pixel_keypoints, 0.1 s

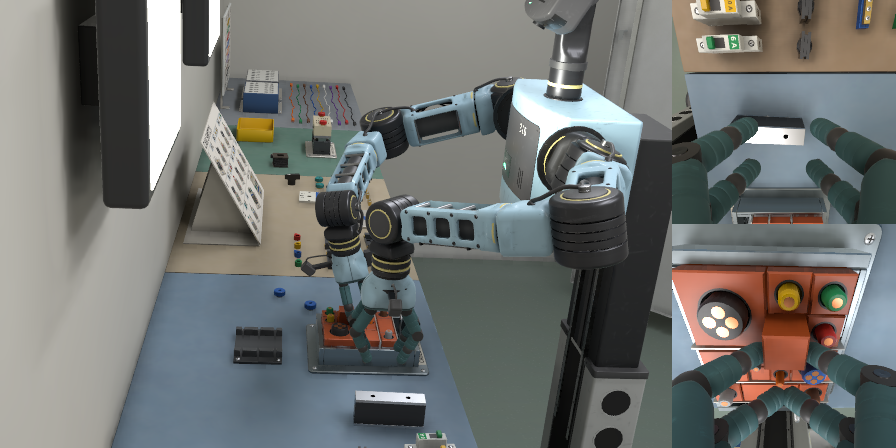R 45 170 1686, 20 90 39, -9 -38 92, 23, tips 19 -19 131, 19 20 131, -19 6 126, -19 -6 126. L 75 199 1367, -6 93 35, -100 -4 -7, 38, tips 19 27 131, 19 -27 132, -19 -27 131, -19 26 131. Base. Camera 1722, 6 -93 -36

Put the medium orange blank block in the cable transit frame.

R509547501522633504521623497t500502499i500495498m500499500r500501500 L552582500529684500562686500t500500500i500500500m500500500r500500500 B500500500
